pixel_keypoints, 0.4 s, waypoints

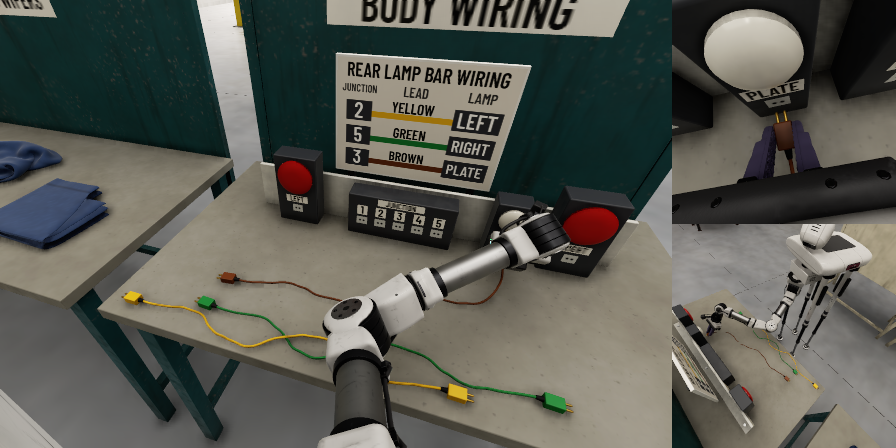R 402 75 786, 19 25 95, 95 18 -24, 21. Base. Camera 603, 0 -79 -62

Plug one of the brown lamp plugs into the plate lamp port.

R684519509662541501671543507 B499500500
